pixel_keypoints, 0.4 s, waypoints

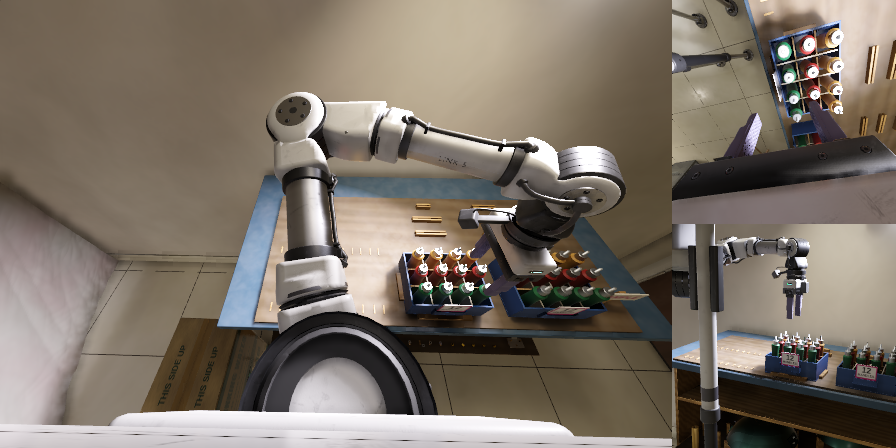R 286 91 450, 1 62 78, 3 -78 62, 68. Base. Camera 1451, 0 -61 -79

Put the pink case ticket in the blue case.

R700481422667585426646514451 B500500500
